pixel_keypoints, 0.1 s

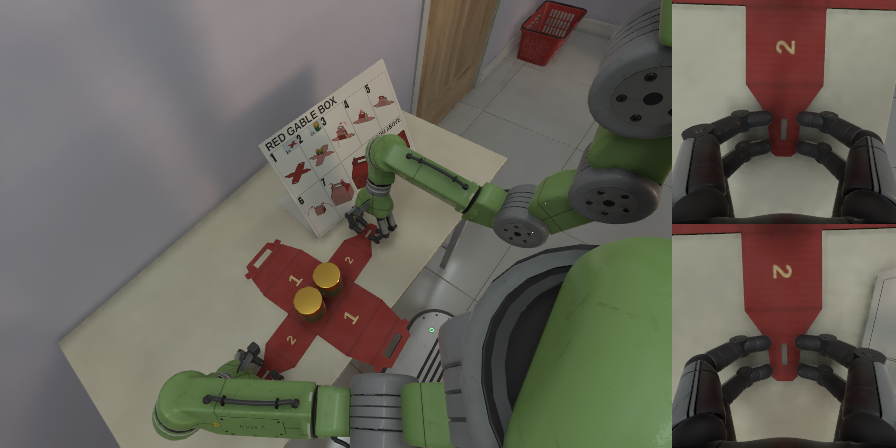R 87 26 894, -10 73 68, -81 -45 37, 23, tips 19 -20 131, 18 19 131, -18 22 132, -18 -21 132. L -160 339 734, 29 24 92, 81 45 -37, 23, tips 19 20 131, 18 -19 131, -18 -21 132, -18 21 132. Base. Camera 791, -10 -52 -85

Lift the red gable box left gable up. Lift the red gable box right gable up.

R536456472537514474521501478t500500500i500500500m500495498r500506498 L395733471434729473418708477t500500500i500500500m500505498r500494498 B500500500
